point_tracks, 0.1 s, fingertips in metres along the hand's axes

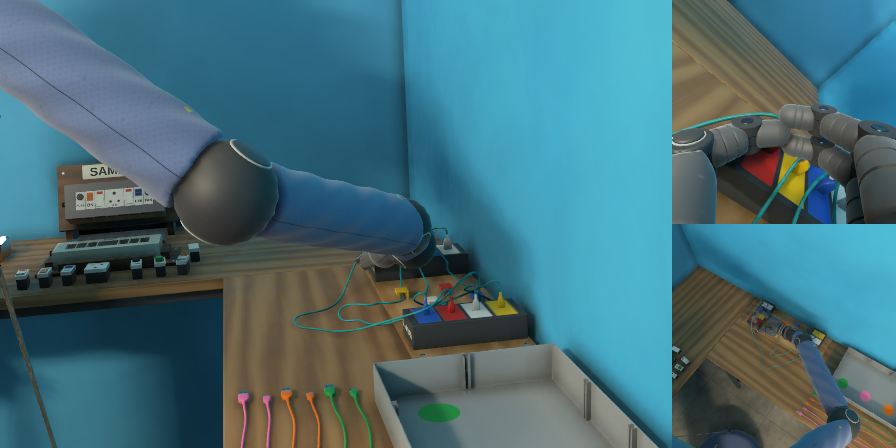R 90 26 1739, -13 -3 99, 72 -69 7, 0, tips 0 -6 157, 15 5 160, -15 9 162. Base. Camera 537, -6 -97 -24
0: (394.2, 239.8, 1.621)
1: (378.1, 240.3, 1.739)
2: (385.5, 233.1, 1.740)
3 thumb: (0.000, -0.006, 0.157)
4 index: (0.015, 0.005, 0.160)
5 middle: (-0.015, 0.009, 0.162)
base: (0.000, 0.000, 0.000)

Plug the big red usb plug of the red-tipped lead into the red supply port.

0: (392.8, 241.3, 1.621)
1: (376.6, 241.7, 1.739)
2: (384.1, 234.5, 1.740)
3 thumb: (0.000, -0.003, 0.154)
4 index: (0.015, 0.001, 0.156)
5 middle: (-0.015, 0.000, 0.156)
